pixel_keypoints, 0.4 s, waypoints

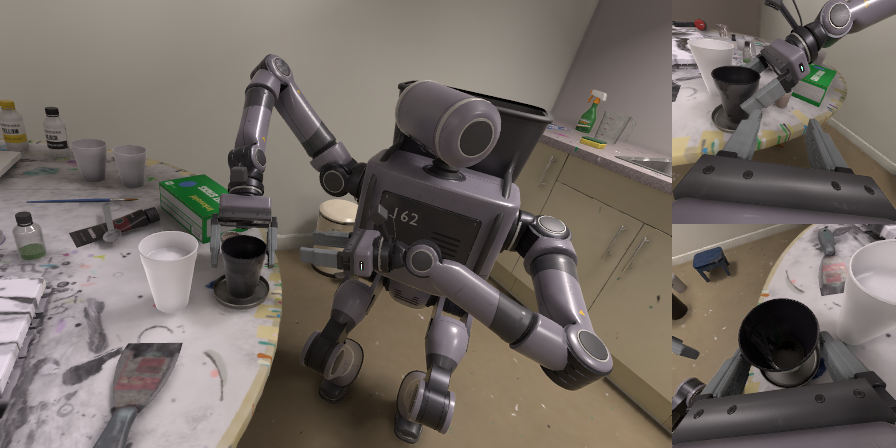R -170 66 676, 5 93 -36, -96 -5 -27, 89. L -44 44 714, -95 -8 29, 29 -42 86, 59. Camera 1218, 16 -87 -47

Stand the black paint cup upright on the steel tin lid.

R410417527437502530378497531 L537542500
